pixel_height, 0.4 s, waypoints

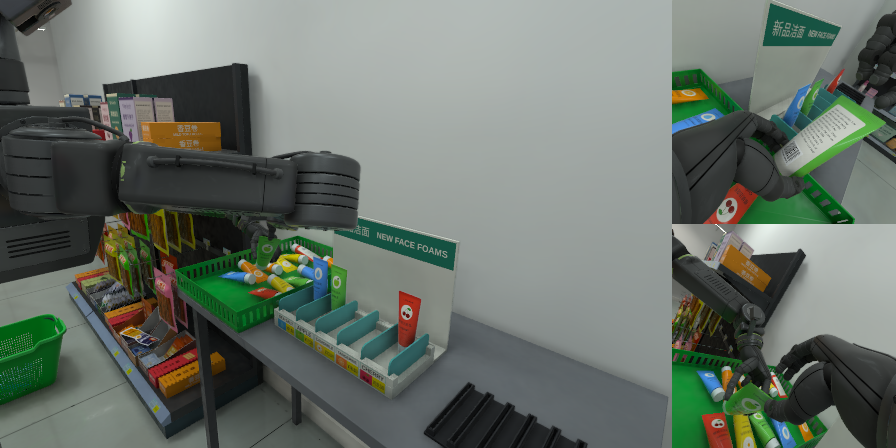R -161 282 894, -27 83 49, -4 -51 86, 32, tips 12 17 104, 20 62 105, 6 62 105, -8 34 55, -18 32 50. L -195 382 959, 4 57 -82, -95 -22 -21, 33, tips 13 -16 104, 20 -62 105, 5 -61 105, -8 -34 48, -18 -34 44. Base. Camera 535, 0 28 96, 100 -1 0

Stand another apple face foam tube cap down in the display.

R270229252500500500500t500500500i500500500m500500500r500501500l499500499 L264256155493503497485t502479495i499511498m499510497r500500500l500500500 B500499501
